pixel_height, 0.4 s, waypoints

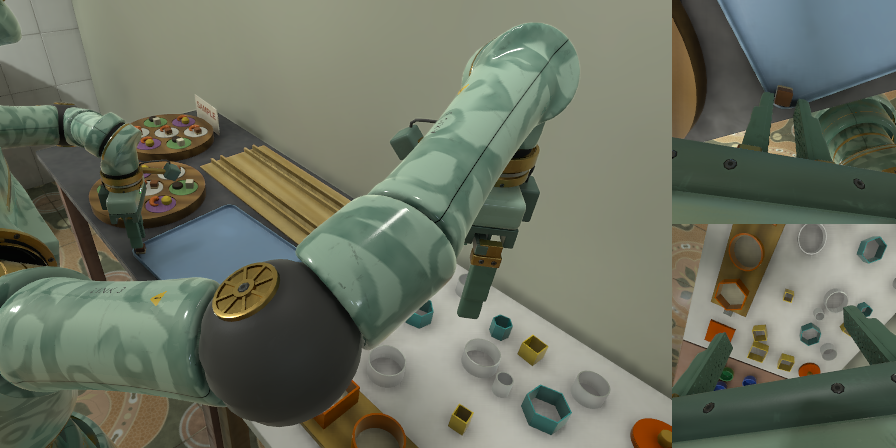R 158 339 392, 0 100 0, 13 0 99, 110. L -359 592 736, 0 100 0, 18 0 -98, 21. Base. Camera 634, 3 59 81, 100 -5 0

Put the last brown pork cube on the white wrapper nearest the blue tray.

R464266295 L139243025500500500500 B500500500
